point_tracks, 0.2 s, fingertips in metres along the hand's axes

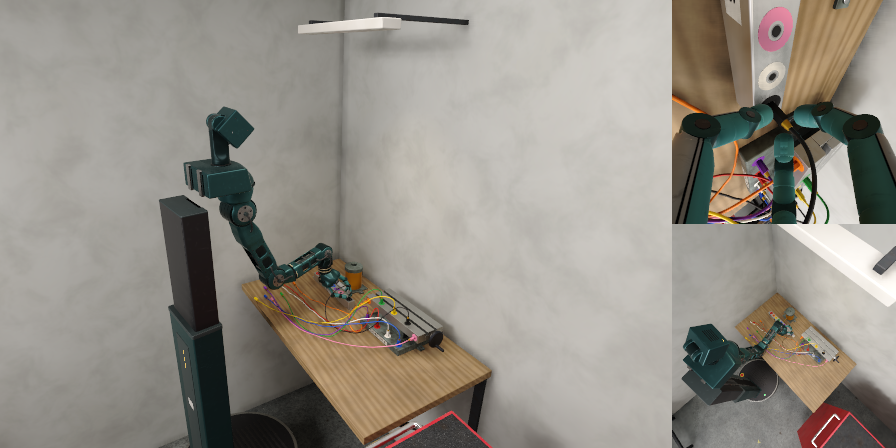R 53 320 1941, 69 66 29, 72 -65 -24, 22, tips 0 -20 152, 16 10 152, -16 9 152. Base. Camera 1940, 2 -93 -37
0: (328.4, 276.2, 1.907)
1: (343.3, 295.2, 1.946)
2: (349.9, 289.7, 1.936)
3 thumb: (0.000, -0.020, 0.152)
4 index: (0.016, 0.010, 0.152)
5 middle: (-0.016, 0.009, 0.152)
base: (0.000, 0.000, 0.000)

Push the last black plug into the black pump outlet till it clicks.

0: (328.2, 275.9, 1.905)
1: (342.6, 295.4, 1.946)
2: (350.3, 289.0, 1.934)
4 index: (0.018, 0.010, 0.153)
5 middle: (-0.019, 0.011, 0.153)
